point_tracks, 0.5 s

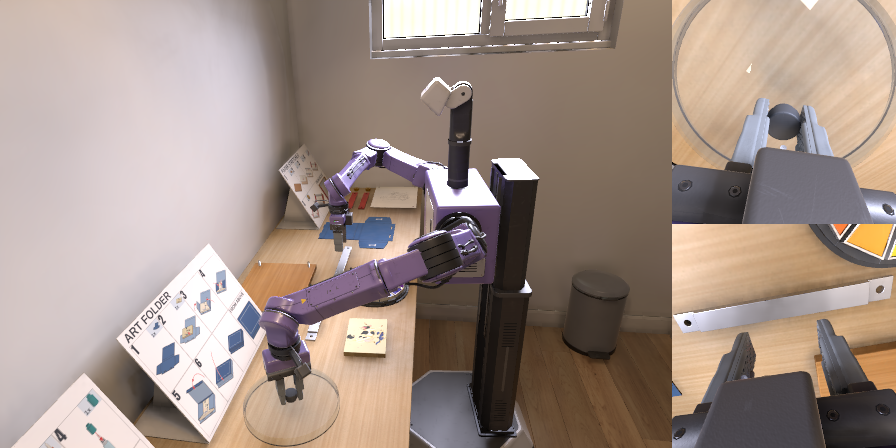R 16 68 1625, 6 91 41, -18 41 -89, 59. L -101 381 1036, 5 91 41, 94 -18 28, 29. Base. Camera 816, -6 -91 -41
0: (337.7, 211.0, 1.576)
1: (341.5, 237.5, 1.661)
2: (337.7, 247.7, 1.590)
10: (284.6, 350.6, 0.986)
11: (300.2, 390.3, 1.042)
12: (279.1, 396.4, 1.029)
base: (0.000, 0.000, 0.000)

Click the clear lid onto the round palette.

0: (337.9, 210.7, 1.577)
1: (341.7, 237.2, 1.661)
2: (337.8, 247.3, 1.590)
10: (289.8, 294.6, 1.047)
11: (298.5, 336.4, 1.099)
12: (290.4, 338.5, 1.093)
base: (0.000, 0.000, 0.001)
